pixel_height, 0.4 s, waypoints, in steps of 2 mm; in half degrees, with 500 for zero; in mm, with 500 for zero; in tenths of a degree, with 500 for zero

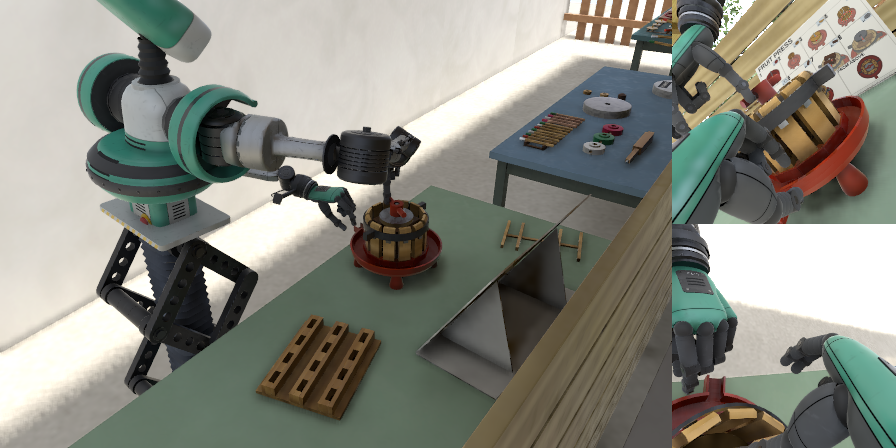R 101 743 1403, -2 100 7, -23 -7 97, 84, tips 19 -3 124, 23 97 125, 6 97 125, -10 40 66, -22 39 59. L 5 841 1393, 53 80 -29, -70 61 38, 12, tips 15 -28 124, 15 -66 125, 7 -43 75, -9 -40 66, -22 -39 60. Base. Camera 1695, -2 52 86, 100 3 0

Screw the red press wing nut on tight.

R396188476500501500496t494504501i500499500m500499500r500500500l500500500 L347223427500500500501t500500500i500500500m499500500r499500500l500501500 B500500500
